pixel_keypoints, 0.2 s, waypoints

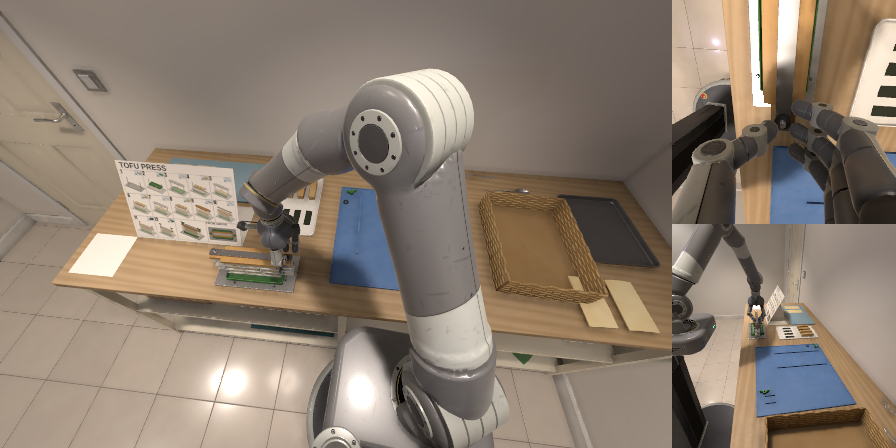R -162 87 809, 0 57 82, 10 -82 57, 13, tips 0 -19 176, 30 17 178, 0 17 178, -30 17 178. Base. Head 10 55. Camera 873, 0 -57 -82

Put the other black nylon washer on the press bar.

R442497488447538486452521493t500500500i500500500m500500500r500500500 B500500500
